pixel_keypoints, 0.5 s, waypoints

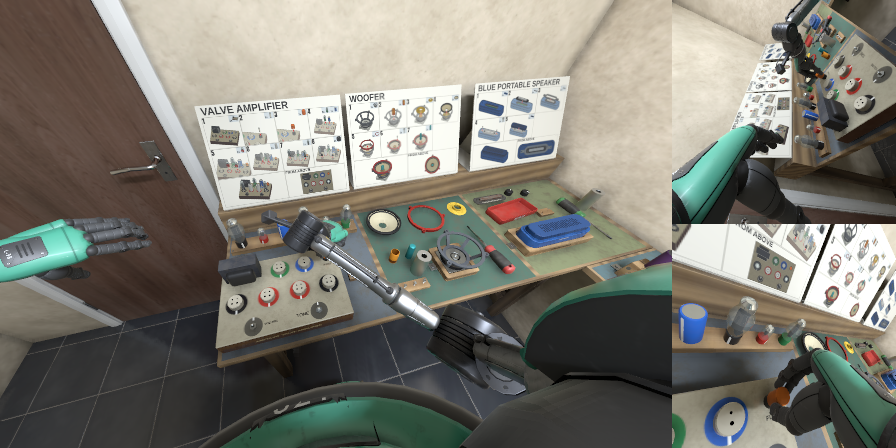R -30 72 625, -1 68 74, 44 -65 61, 18, tips 16 30 124, 24 63 125, 6 63 125, -10 42 56, -22 42 51. L -429 64 431, -7 19 98, -83 53 -16, 96, tips 15 12 123, 21 -106 124, 4 -106 125, -13 -107 122, -28 -104 102. Base. Head -14 46. Camera 604, 1 -68 -73

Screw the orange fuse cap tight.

R487492500486542507491533492t499506499i500498499m500498499r500501499l501500500 L202542499 B500500500 E500499
